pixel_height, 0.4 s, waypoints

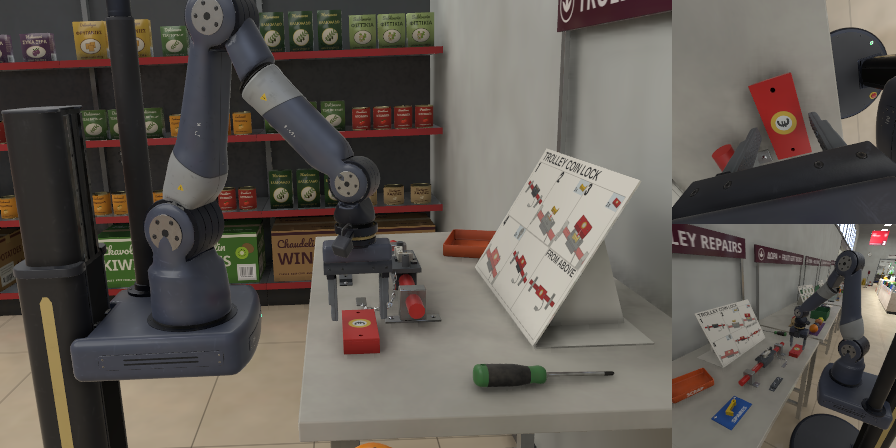R 24 385 986, 0 100 0, -100 0 -1, 70. Base. Camera 432, -1 23 97, 100 4 0

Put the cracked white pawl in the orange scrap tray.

R358306055 B500500500
